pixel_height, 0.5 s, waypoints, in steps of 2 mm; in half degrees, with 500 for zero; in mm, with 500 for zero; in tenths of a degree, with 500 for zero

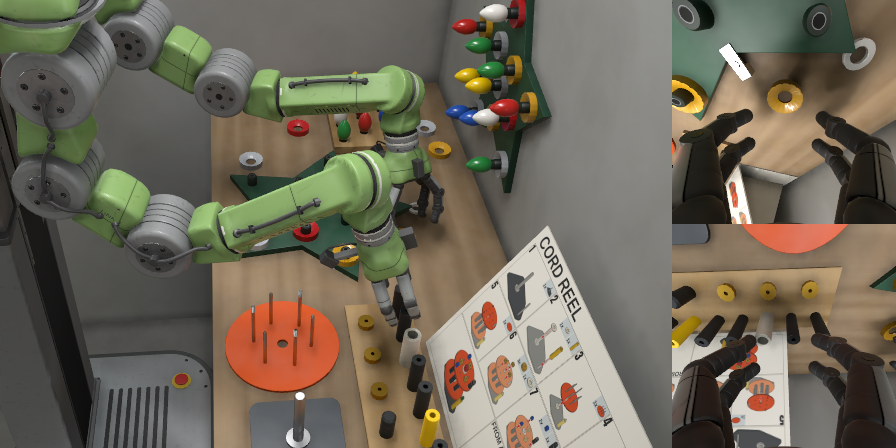R 151 908 832, 34 94 4, -12 0 99, 61, tips 18 -38 147, 18 38 147, -18 38 147, -18 -38 146. L 195 977 1087, 18 94 -28, 83 1 56, 70, tips 18 43 147, 18 -43 147, -18 -43 146, -18 43 146. Base. Camera 1879, 4 67 74, 100 -6 0

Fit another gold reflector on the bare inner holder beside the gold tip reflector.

R397295486500500500501t500500500i500500500m500500500r500500500 L408226444500500499501t500498500i500502500m500501500r500499500 B500500500
